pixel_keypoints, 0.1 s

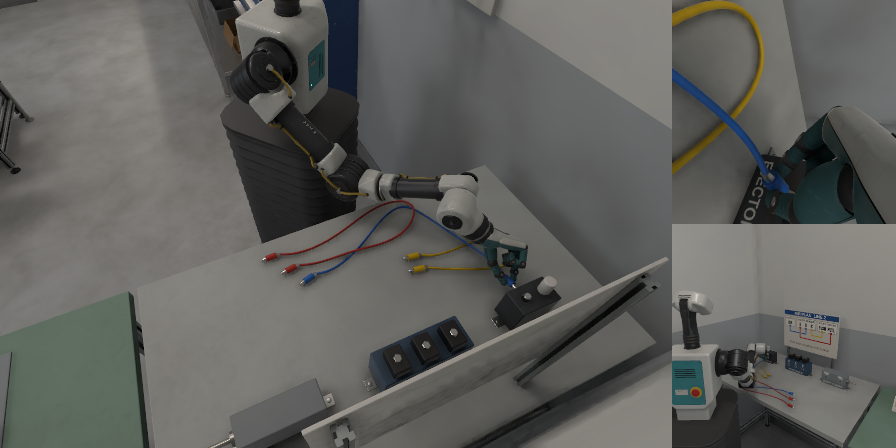R 404 125 881, 25 95 18, 94 -28 18, 3, tips 13 34 125, 16 59 126, 7 45 63, -10 43 57, -22 41 52. Base. Camera 1700, -3 -60 -80

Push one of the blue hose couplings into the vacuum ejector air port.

R663509495669582497674580496t503510497i501492498m500500500r500500500l500500500
